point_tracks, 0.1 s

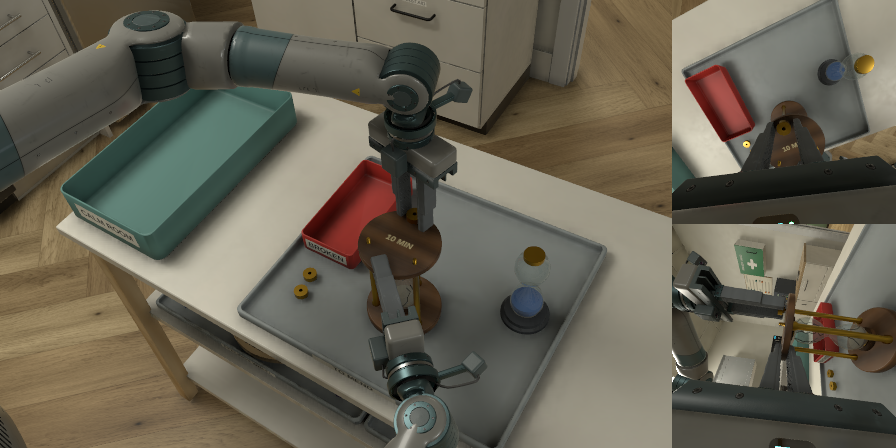R 67 66 1033, -18 -74 65, 11 64 76, 10. L 121 -15 1064, 12 65 75, 65 52 -55, 35. Base. Camera 1015, -11 -64 -76
0: (399.0, 334.6, 0.955)
1: (379.0, 260.8, 1.022)
2: (380.3, 272.9, 1.045)
10: (411.1, 157.1, 0.973)
11: (426.7, 222.4, 1.049)
12: (401.1, 203.9, 1.079)
base: (0.000, 0.000, 0.000)

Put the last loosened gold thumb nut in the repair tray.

0: (399.0, 335.0, 0.956)
1: (379.3, 263.5, 1.026)
2: (380.1, 271.5, 1.042)
10: (411.6, 157.0, 0.974)
11: (418.3, 226.3, 1.046)
12: (409.8, 200.2, 1.082)
